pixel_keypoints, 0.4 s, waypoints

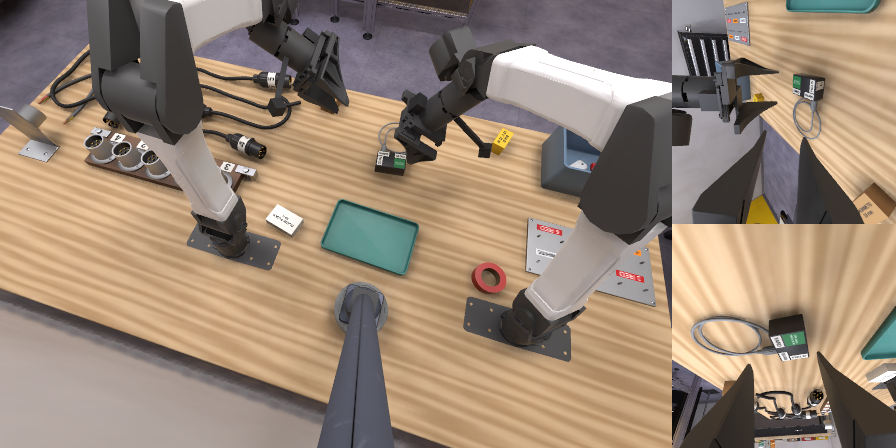R 174 -168 676, -47 22 85, -23 91 -36, 66. L 5 -237 606, 81 35 48, -52 5 85, 36. Camera 623, 0 -42 -91

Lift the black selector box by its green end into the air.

R616343508575363506571410506 L449268500494329500509313500
